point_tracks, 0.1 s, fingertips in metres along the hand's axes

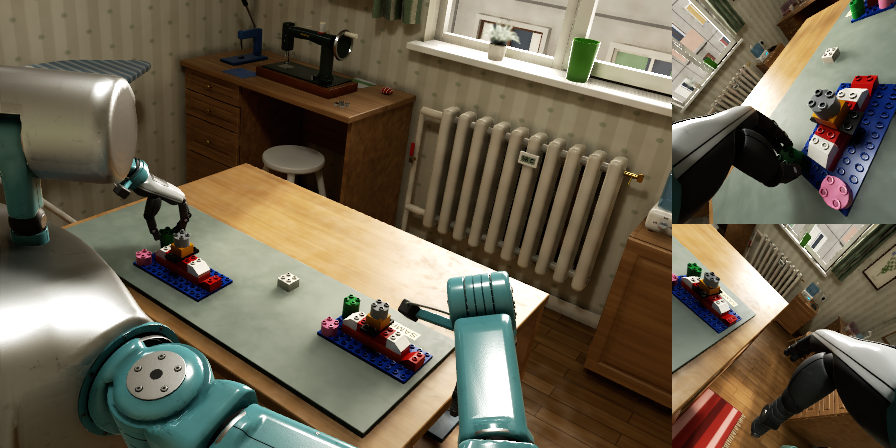R 193 220 883, -9 88 47, 61 -32 73, 96, tips 15 -12 123, 21 106 124, 4 106 125. L -355 18 1360, -9 88 47, -85 17 -50, 25, tips 15 -26 124, 22 -65 125, 4 -66 125. Camera 750, 9 -88 -47
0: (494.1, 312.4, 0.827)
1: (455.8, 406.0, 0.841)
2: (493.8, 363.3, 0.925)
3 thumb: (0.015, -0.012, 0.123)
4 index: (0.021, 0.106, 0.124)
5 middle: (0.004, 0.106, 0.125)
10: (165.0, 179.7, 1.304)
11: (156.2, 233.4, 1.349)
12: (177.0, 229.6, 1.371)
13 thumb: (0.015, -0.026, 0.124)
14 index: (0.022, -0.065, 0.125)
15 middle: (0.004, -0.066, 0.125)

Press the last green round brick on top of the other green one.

10: (164.9, 180.6, 1.304)
11: (160.2, 233.7, 1.353)
12: (174.0, 230.9, 1.368)
13 thumb: (0.016, -0.038, 0.121)
14 index: (0.021, -0.057, 0.123)
15 middle: (0.004, -0.063, 0.124)
